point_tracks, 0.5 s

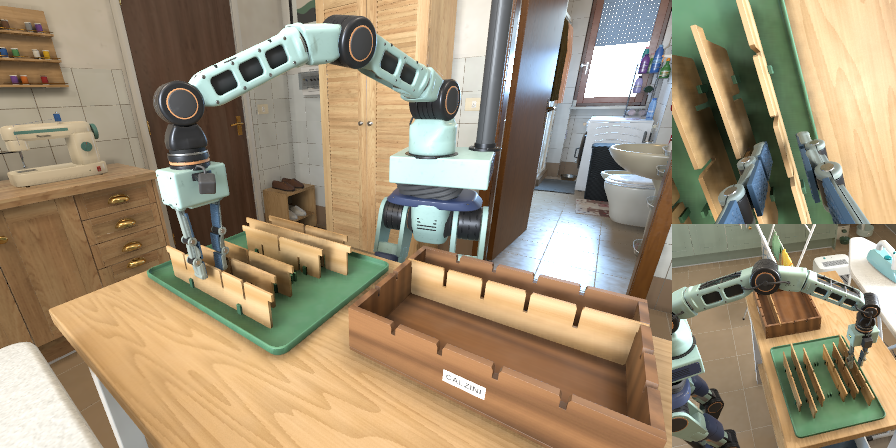R -236 72 626, 4 93 35, -61 30 -73, 30. Base. Camera 364, -4 -93 -36
0: (196.8, 200.3, 0.584)
1: (220.5, 256.6, 0.644)
2: (196.8, 267.0, 0.608)
base: (0.000, 0.000, 0.000)

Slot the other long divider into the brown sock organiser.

0: (197.8, 204.1, 0.586)
1: (214.3, 262.9, 0.636)
2: (204.9, 267.1, 0.621)
